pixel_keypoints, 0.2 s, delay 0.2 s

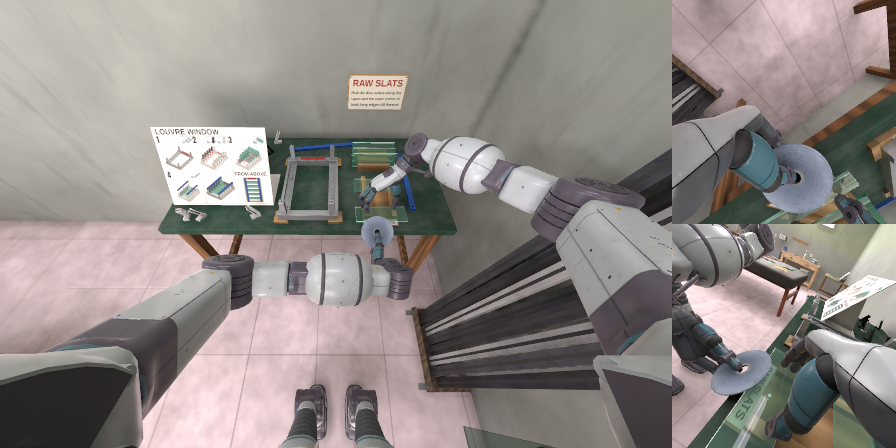R 174 -68 884, 0 73 68, -99 7 -9, 88, tips 21 3 153, 34 111 154, 10 112 153. L 162 64 866, 6 -76 64, 2 -64 -77, 1, tips 23 -39 155, 32 -61 153, 10 -59 151. Base. Head 0 54. Camera 726, 0 -59 -81

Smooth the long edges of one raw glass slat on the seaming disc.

R548442526555479521531481520t500502501i500499500m499499501 L568561509563521518562523507t504462485i498513495m497508495 B500500500
